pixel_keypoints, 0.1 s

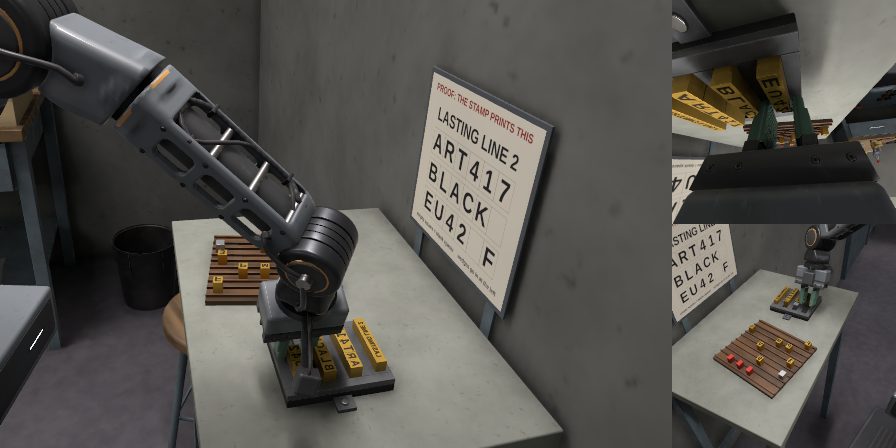R -55 147 730, -20 63 75, -95 7 -30, 23. Camera 1369, 8 -89 -45

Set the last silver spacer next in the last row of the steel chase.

R470581495
